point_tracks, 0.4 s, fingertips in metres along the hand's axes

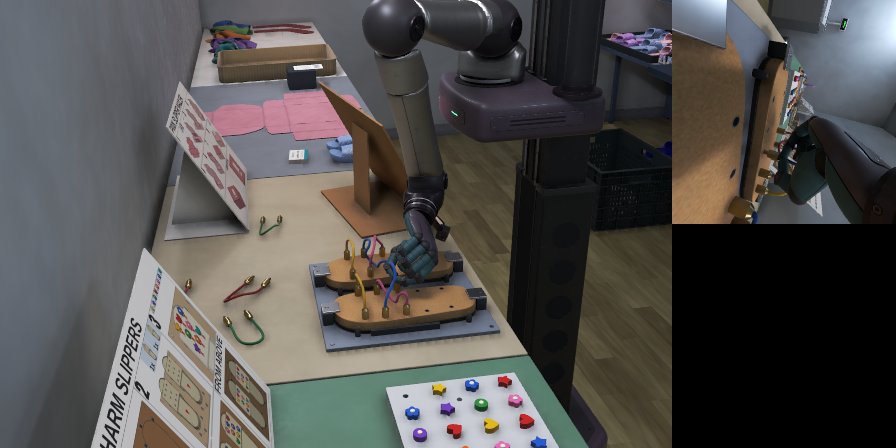R 100 103 1271, -71 68 -20, 53 32 -79, 0, tips 18 37 107, 19 51 108, 7 43 70, -10 40 63, -21 40 56. Base. Camera 689, -4 -91 -42
0: (436.6, 234.7, 1.296)
1: (387.8, 278.3, 1.279)
2: (394.4, 282.6, 1.263)
3 thumb: (0.018, 0.037, 0.107)
4 index: (0.019, 0.051, 0.108)
5 middle: (0.007, 0.043, 0.070)
6 ring: (-0.010, 0.040, 0.063)
7 little: (-0.021, 0.040, 0.056)
base: (0.000, 0.000, 0.000)

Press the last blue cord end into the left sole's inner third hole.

0: (437.4, 236.8, 1.300)
1: (388.8, 280.4, 1.283)
2: (395.4, 284.7, 1.268)
3 thumb: (0.020, 0.058, 0.093)
4 index: (0.023, 0.034, 0.094)
5 middle: (0.007, 0.043, 0.065)
6 ring: (-0.010, 0.041, 0.059)
7 little: (-0.021, 0.040, 0.053)
